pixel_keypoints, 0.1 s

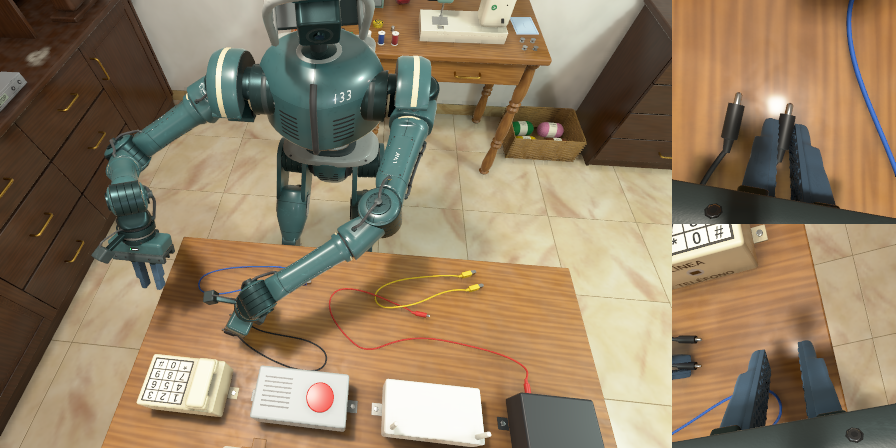R -404 128 814, -3 85 52, -99 -9 8, 24. L -238 228 904, -40 38 83, 33 -79 52, 11. Base. Camera 888, -2 -55 -83

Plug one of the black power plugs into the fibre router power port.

R304518500 L412620488403629487400641492 B500500500
